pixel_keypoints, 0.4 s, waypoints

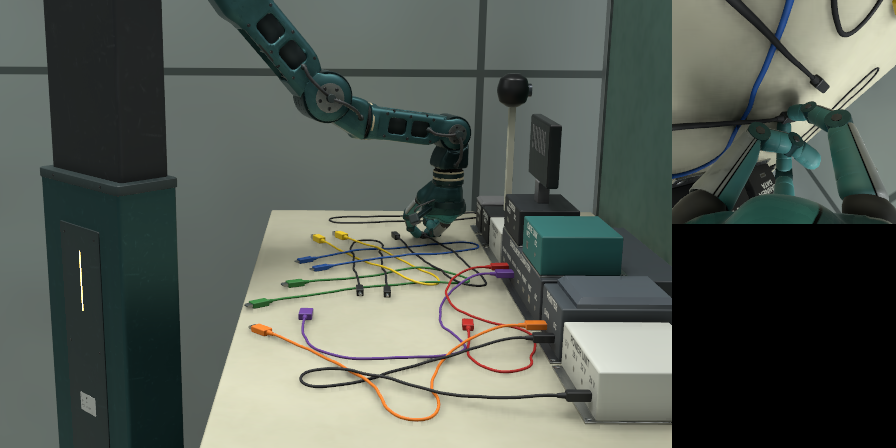R 180 22 1957, -24 61 76, -27 -79 55, 20, tips 0 29 104, 12 7 149, -11 6 150. Base. Camera 480, 1 -97 -23

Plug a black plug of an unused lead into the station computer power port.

R605445494589509497586493493t500500500i485492491m514492491 B500500500
